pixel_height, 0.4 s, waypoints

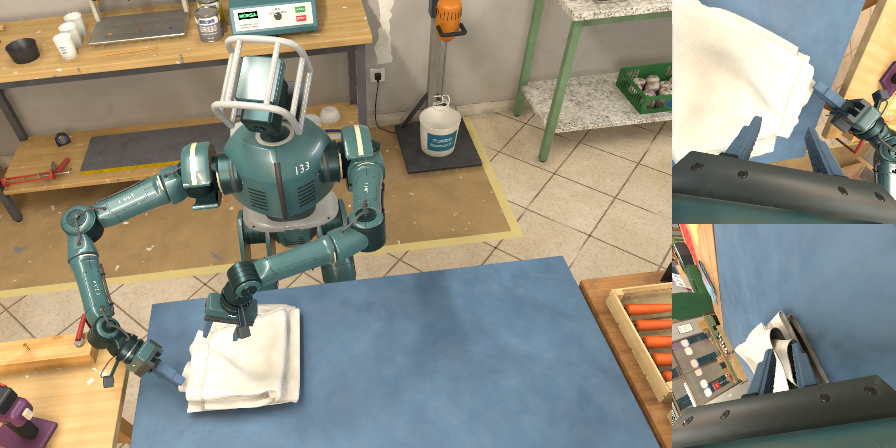R -463 1226 684, 74 61 -29, -57 79 21, 24. L -342 1121 747, -42 91 -4, -90 -42 -10, 60. Base. Camera 1289, -4 72 70, 100 6 0

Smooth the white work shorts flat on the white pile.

R180382057500500500500 L220332168 B500500500
